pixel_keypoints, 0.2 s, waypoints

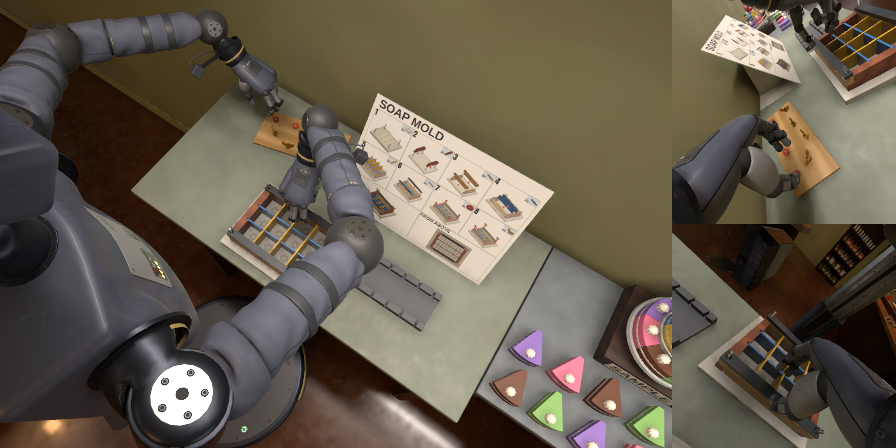R -67 -39 1029, -1 37 93, -45 83 -33, 35, tips 15 22 125, 24 72 126, 6 72 126, -10 41 61, -22 40 55. L -190 -303 1129, -1 39 92, -90 -41 16, 39, tips 15 -20 125, 23 -74 126, 6 -74 125, -10 -40 66, -21 -39 60. Base. Camera 1054, 1 -38 -93

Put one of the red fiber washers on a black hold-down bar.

R479451469483467474478503470t500500500i500500500m500500500r500498504l501498503 L428281544424318542443337538t500500500i500500500m500500500l499500499 B500500500
